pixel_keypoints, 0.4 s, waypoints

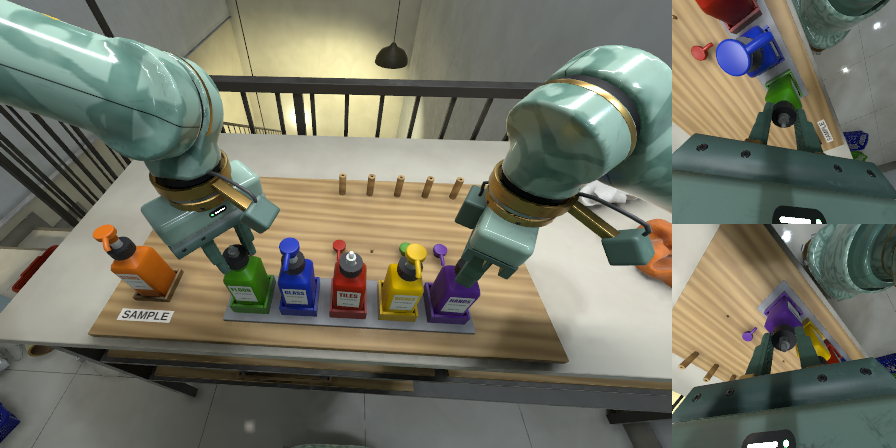R 179 56 360, 0 64 77, -55 64 -53, 31. L -138 42 369, 0 64 77, -71 54 -45, 30. Base. Head 2 50. Camera 464, 0 -64 -77

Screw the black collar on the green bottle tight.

R679469501638537511626590489 L365448503385557509411532495 B500500500
